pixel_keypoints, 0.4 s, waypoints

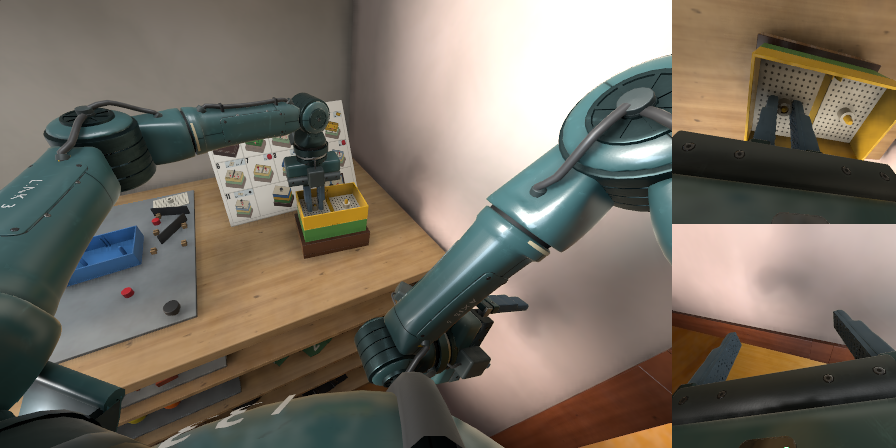R 249 171 400, 91 8 40, 24 -90 -37, 110. L -50 -45 611, 0 75 66, 96 -18 20, 16. Base. Camera 487, 0 -74 -67

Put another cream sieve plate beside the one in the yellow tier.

L476409515484474513473477515 B500500500
